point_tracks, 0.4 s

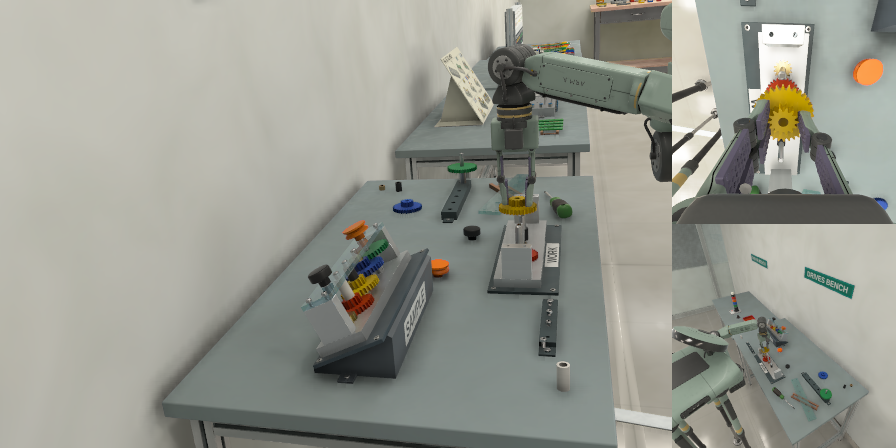R 347 -56 1334, 11 95 31, -95 1 31, 31. Base. Camera 568, -11 -94 -32
0: (514.0, 132.1, 1.297)
1: (529.7, 193.4, 1.326)
2: (502.3, 194.1, 1.341)
base: (0.000, 0.000, 0.000)

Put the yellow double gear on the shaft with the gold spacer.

0: (517.1, 136.7, 1.349)
1: (529.9, 195.5, 1.380)
2: (508.5, 195.9, 1.394)
